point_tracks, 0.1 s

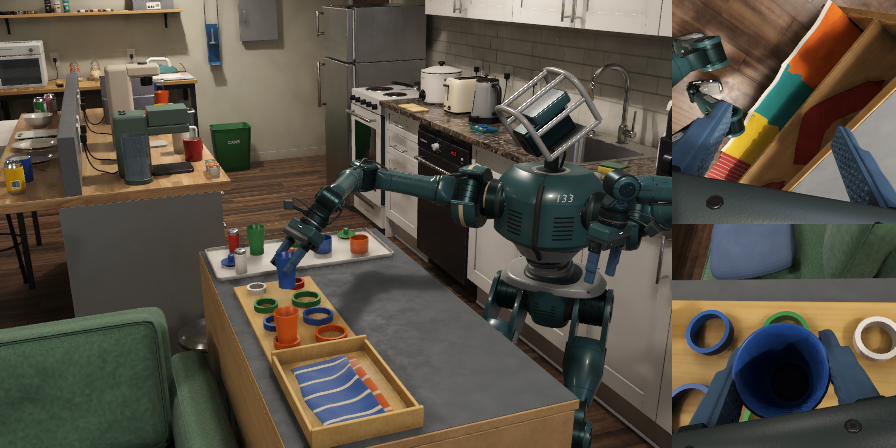R -139 105 1848, -58 80 -13, -55 -27 79, 55. L 596 113 1629, -10 94 32, -75 14 -64, 80. Base. Camera 811, -2 -95 -32
0: (308.3, 226.2, 1.864)
1: (288.1, 268.6, 1.818)
2: (273.7, 259.4, 1.878)
10: (611.0, 222.9, 1.590)
11: (587.5, 277.2, 1.596)
12: (610.5, 269.0, 1.661)
base: (0.000, 0.000, 0.000)

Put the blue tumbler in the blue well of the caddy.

0: (310.3, 230.0, 1.844)
1: (290.0, 272.5, 1.799)
2: (275.8, 264.0, 1.853)
10: (611.1, 223.0, 1.590)
11: (587.5, 277.3, 1.596)
12: (610.6, 269.1, 1.661)
